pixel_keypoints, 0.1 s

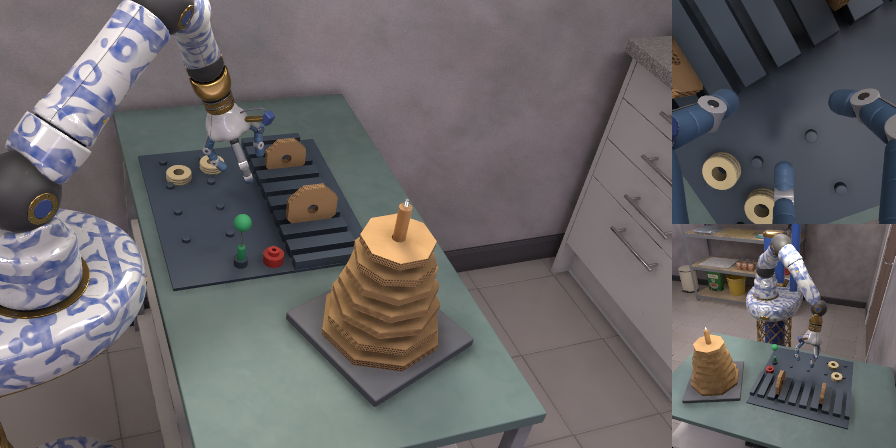R -192 -123 1657, 21 71 67, -65 62 -45, 76, tips 0 -46 147, 40 23 147, -40 23 146. Base. Camera 1091, 11 -77 -63

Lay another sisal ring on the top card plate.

R388333524414383527383423519t500500500i500500500m500500500 B500500500
